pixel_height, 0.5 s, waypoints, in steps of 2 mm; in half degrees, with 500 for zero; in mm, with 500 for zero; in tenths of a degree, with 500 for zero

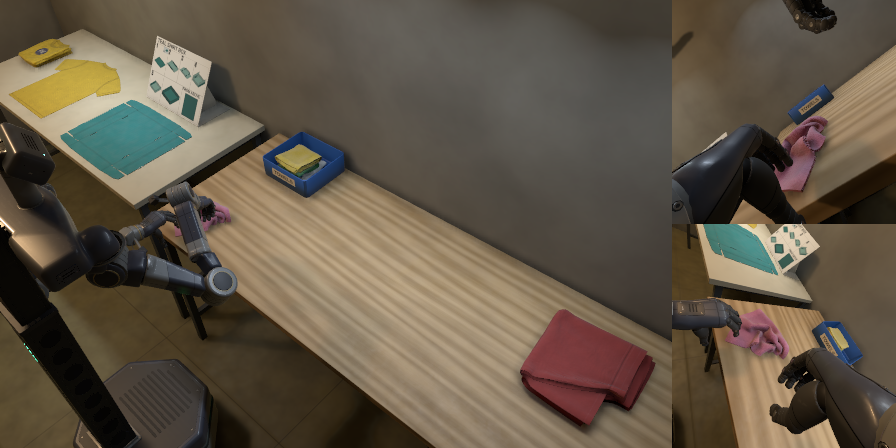R -538 1327 1406, 0 100 -5, 5 5 100, 31, tips 15 24 124, 21 70 125, 4 70 126, -13 70 121, -28 72 109. L -681 1468 1534, 44 77 47, -53 64 -56, 70, tips 16 28 116, 21 -57 125, 4 -57 126, -12 -63 121, -28 -70 109. Base. Camera 2305, -4 69 72, 100 6 0

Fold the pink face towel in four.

R198222489500500500501t500500500i500500500m500500500r500500500l500500500 L177232404506499494500t500500500i500500500r500499500l500499500
